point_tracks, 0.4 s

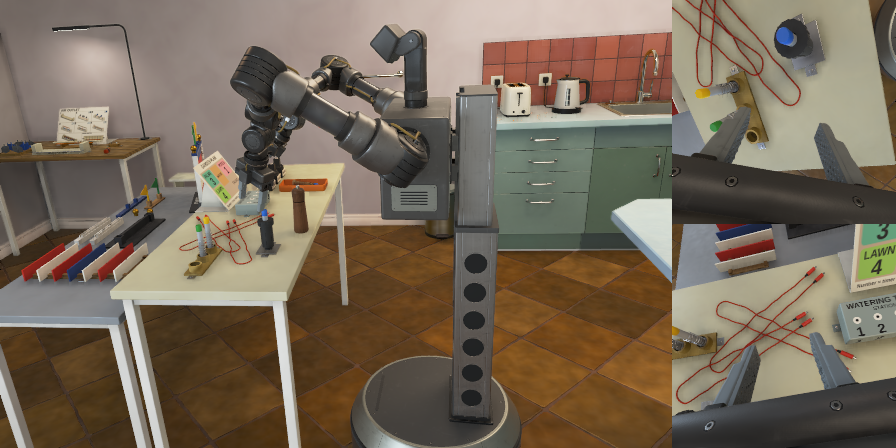R -275 -199 1876, -63 70 32, 8 -35 93, 54. L -246 -68 1594, -18 80 57, 75 49 -45, 69. Base. Camera 682, -6 -93 -35
0: (275.6, 138.5, 1.838)
1: (252.2, 167.7, 1.842)
2: (257.0, 162.2, 1.911)
10: (254.6, 164.0, 1.526)
11: (261.0, 207.0, 1.574)
12: (240.3, 192.6, 1.614)
base: (0.000, 0.000, 0.000)

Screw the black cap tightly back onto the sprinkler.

done
